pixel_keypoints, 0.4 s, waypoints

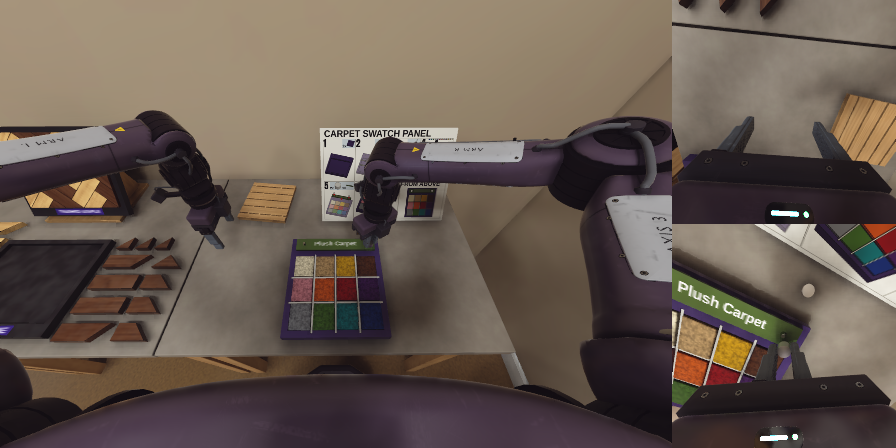R 101 51 657, 0 62 79, 86 -41 32, 18. L -308 19 618, 0 62 78, -1 -78 62, 84. Base. Head -1 52. Camera 1438, 0 -62 -79

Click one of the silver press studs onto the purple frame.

R538484503529526505536520500 L369463499393487499382532499 B500500500 E500500
